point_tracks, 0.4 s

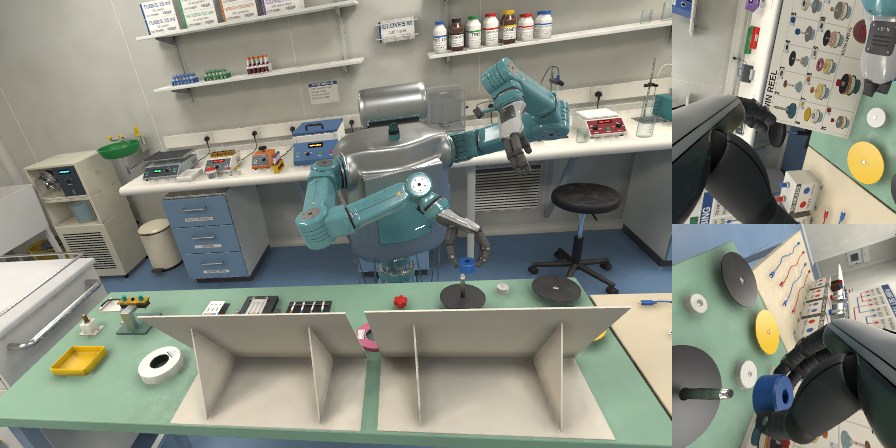R 326 95 979, 7 100 -4, 95 -8 -29, 37, tips 15 20 124, 21 72 125, 4 73 125. L 449 -146 926, 54 82 17, 46 -46 76, 96, tips 15 26 115, 21 -120 115, 4 -120 117. Base. Camera 715, -14 -89 -44
0: (462.3, 213.0, 0.983)
1: (454.2, 261.6, 0.987)
2: (478.3, 260.5, 0.971)
3: (0.015, 0.020, 0.124)
4: (0.021, 0.072, 0.125)
5: (0.004, 0.073, 0.125)
10: (501.7, 116.7, 0.906)
11: (527.7, 153.2, 0.971)
12: (523.3, 169.8, 0.882)
13: (0.015, 0.026, 0.115)
14: (0.021, -0.120, 0.115)
15: (0.004, -0.120, 0.117)
base: (0.000, 0.000, 0.000)

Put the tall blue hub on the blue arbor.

0: (454.7, 215.0, 1.007)
1: (451.6, 262.5, 1.007)
2: (468.8, 261.1, 0.998)
3: (0.014, 0.030, 0.122)
4: (0.020, 0.066, 0.124)
5: (0.005, 0.068, 0.124)
10: (501.7, 116.7, 0.906)
11: (527.7, 153.1, 0.971)
12: (523.3, 169.8, 0.882)
